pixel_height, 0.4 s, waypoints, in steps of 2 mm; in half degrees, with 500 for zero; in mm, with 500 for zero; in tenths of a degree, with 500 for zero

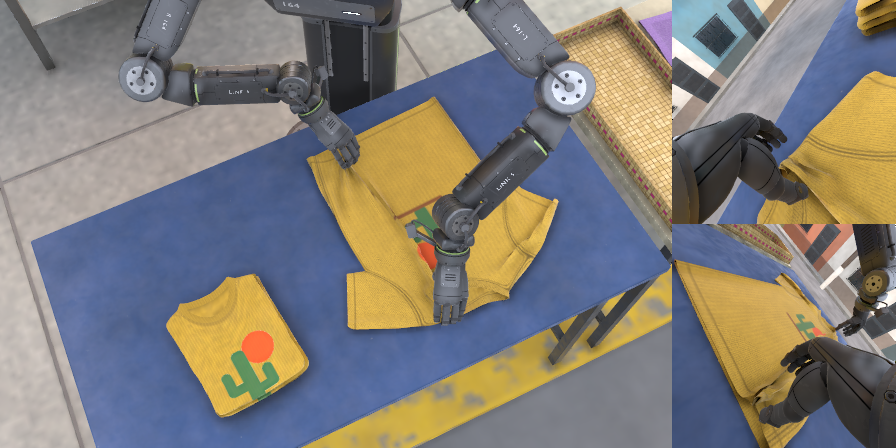R -48 1441 885, 0 100 1, 80 0 -60, 59, tips 13 4 105, 18 75 106, 3 75 105, -11 75 102, -23 77 91. L 146 1442 532, 0 100 0, 6 0 100, 59, tips 13 -4 104, 17 -75 105, 4 -75 105, -11 -76 102, -24 -77 91. Base. Camera 2268, -4 90 44, 100 4 0

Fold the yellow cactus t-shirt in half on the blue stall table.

R340149413500522500499t500500500i500500500m500500500r500500500l500499500 L439301412500479500499t500500500i500500500m500500500r500501500l500500500 B500500500
